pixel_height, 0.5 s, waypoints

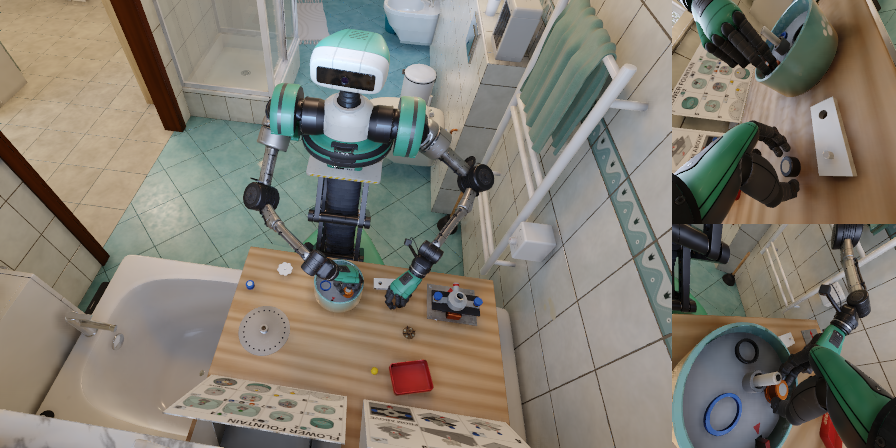R 75 1141 564, 11 96 -25, 90 0 44, 23, tips 15 27 125, 24 65 125, 6 66 126, -10 42 56, -22 41 51. L 258 1198 550, 13 96 -26, 90 0 43, 42, tips 15 -18 124, 24 -75 125, 6 -75 125, -10 -41 66, -21 -39 60. Base. Camera 1220, 3 81 59, 100 -3 0

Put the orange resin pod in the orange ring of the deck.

R347288079500500500505t500498500i500503500m500503500r500500500l500500500 L399300022500500500485t500492500i500507500m500509500r500500500l499500500
